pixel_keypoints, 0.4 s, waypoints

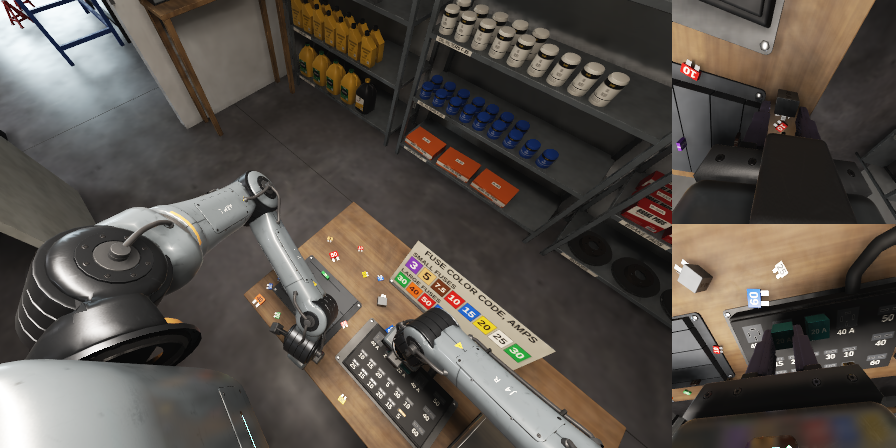R 161 342 741, 0 48 88, 70 63 -35, 27. L -74 362 790, -1 49 87, -61 69 -39, 39. Base. Camera 894, 0 -48 -88

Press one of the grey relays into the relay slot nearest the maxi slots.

R567685520555686511561695523 L470680510467700509480673509 B500500500
